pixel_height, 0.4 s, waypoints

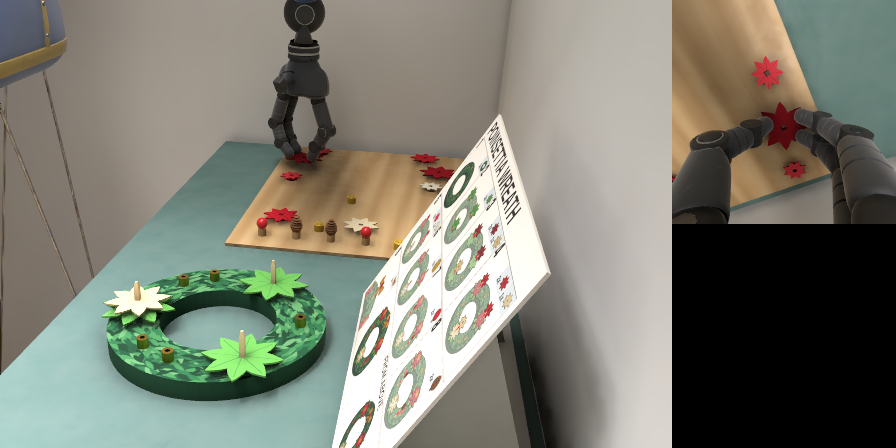R -52 430 1372, 0 100 0, -80 0 60, 28, tips 0 -26 176, 15 23 178, -15 27 178. Base. Camera 476, 1 40 92, 100 -3 0

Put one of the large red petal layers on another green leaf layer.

R300126102500500500485t500507498i500495499m500493498
